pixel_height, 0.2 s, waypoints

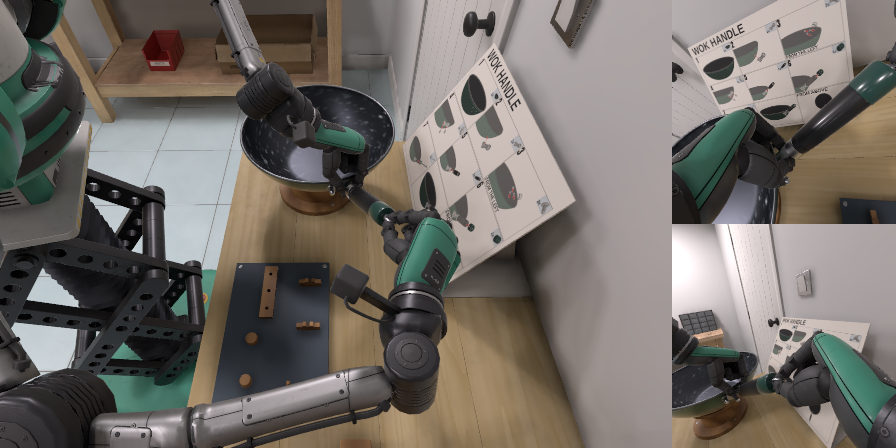R 74 420 338, -29 52 80, 72 -43 54, 0, tips 15 40 124, 17 50 125, 7 43 73, -10 40 65, -21 39 59. L 19 500 476, 10 98 -19, -92 1 -40, 0, tips 16 -38 122, 16 -54 125, 6 -45 63, -10 -44 55, -22 -42 50. Base. Camera 646, -1 78 62, 100 1 0

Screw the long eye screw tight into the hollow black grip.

R393221227499504505500t502511497i502489496m500500497r500500497l500500497 L349188146500500501500t503469484i507531482m500500500r500500500l500500500 B500500500
